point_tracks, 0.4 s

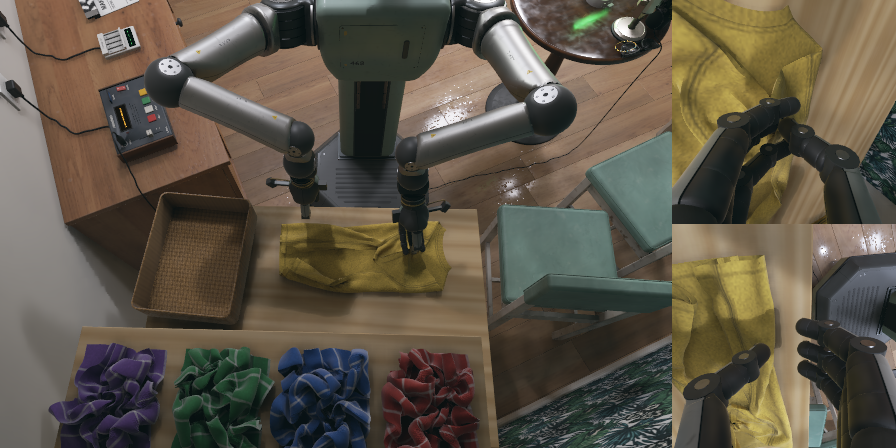R -78 -53 1277, 2 38 92, 2 -92 38, 25, tips 0 -22 144, 23 20 146, 0 20 146, -23 20 146. L 207 63 1238, 11 78 62, 12 61 -78, 0, tips 0 4 145, 23 5 144, 0 -13 148, -23 5 144. Base. Camera 2008, -3 -38 -93
0: (303.0, 183.4, 1.166)
1: (306.4, 211.0, 1.269)
2: (307.1, 196.2, 1.286)
3: (0.000, -0.022, 0.144)
4: (0.023, 0.020, 0.146)
5: (0.000, 0.020, 0.146)
6: (-0.023, 0.020, 0.146)
10: (412.3, 211.1, 1.164)
11: (413.6, 249.2, 1.230)
12: (411.7, 244.3, 1.246)
13: (0.000, 0.004, 0.145)
14: (0.023, 0.005, 0.144)
15: (0.000, -0.013, 0.148)
16: (-0.023, 0.005, 0.144)
base: (0.000, 0.000, 0.000)

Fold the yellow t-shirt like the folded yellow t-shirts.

0: (303.1, 183.4, 1.167)
1: (306.4, 211.1, 1.269)
2: (307.1, 196.2, 1.286)
10: (407.0, 199.4, 1.200)
11: (411.9, 237.6, 1.262)
12: (409.5, 233.4, 1.278)
13: (0.000, -0.006, 0.140)
14: (0.023, 0.004, 0.144)
15: (0.000, -0.001, 0.144)
